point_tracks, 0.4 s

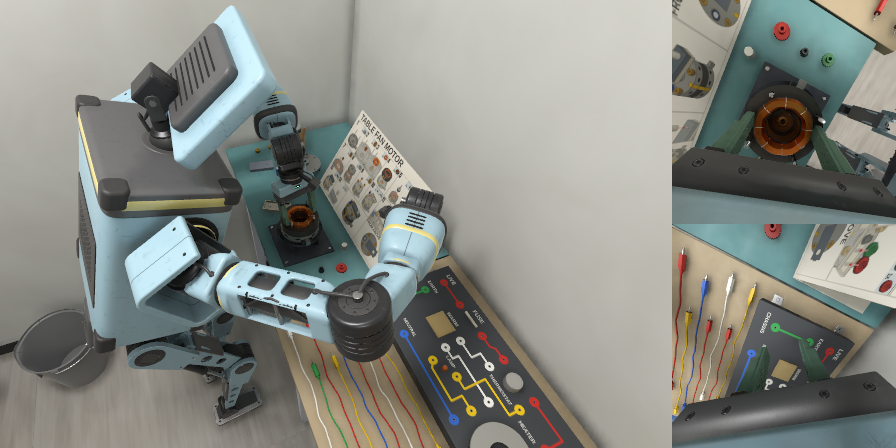R 172 104 959, -3 67 74, 48 -64 60, 42. L -105 -28 1129, 10 78 62, -80 44 -42, 80. Base. Camera 1794, 3 -66 -75
0: (414.2, 233.6, 0.870)
1: (400.6, 274.6, 0.940)
2: (410.0, 256.8, 0.977)
10: (291.4, 177.7, 1.055)
11: (283.8, 220.6, 1.108)
12: (312.8, 205.9, 1.150)
base: (0.000, 0.000, 0.000)

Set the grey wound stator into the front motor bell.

0: (414.1, 233.6, 0.870)
1: (400.5, 274.7, 0.940)
2: (409.9, 256.9, 0.977)
10: (291.4, 177.6, 1.054)
11: (282.3, 221.3, 1.105)
12: (314.3, 205.1, 1.151)
